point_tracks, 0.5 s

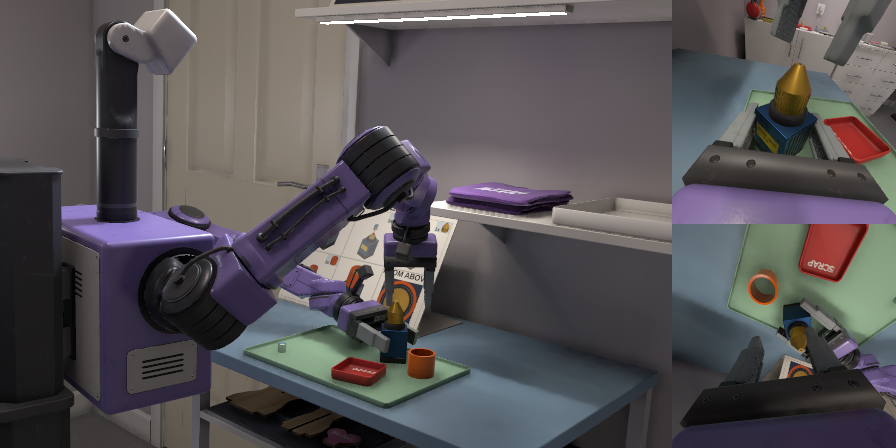R 136 138 1433, 1 93 37, -100 -1 4, 60. L 118 223 1472, 66 34 -67, -73 8 -67, 70. Base. Camera 499, 5 -99 -16
0: (409.3, 237.7, 1.389)
1: (428.9, 297.0, 1.431)
2: (386.0, 296.4, 1.435)
10: (354.5, 312.5, 1.553)
11: (380.3, 343.1, 1.442)
12: (412.1, 334.5, 1.502)
base: (0.000, 0.000, 0.000)

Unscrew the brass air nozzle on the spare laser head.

0: (401.3, 228.6, 1.431)
1: (408.5, 296.1, 1.422)
2: (388.7, 283.6, 1.494)
10: (354.7, 312.5, 1.553)
11: (382.2, 342.7, 1.445)
12: (410.6, 335.1, 1.499)
